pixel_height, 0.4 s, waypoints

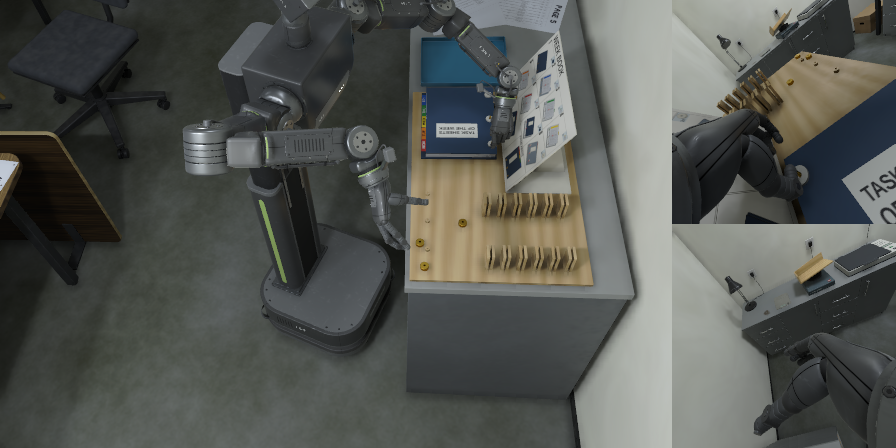R 70 1107 752, 83 53 -19, -44 41 -80, 81, tips 13 -10 103, 18 89 104, 3 90 105, -11 90 102, -24 88 86. L 355 1550 1347, -13 99 -4, 10 5 99, 20, tips 14 -16 91, 14 -62 92, 5 -36 62, -8 -33 55, -18 -33 49. Base. Camera 1624, -7 82 57, 100 8 0

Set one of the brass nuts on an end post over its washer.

R413223516500500500500 L464174081498509492500t500500500i500500500m500500499r500500500l500500500 B500500500
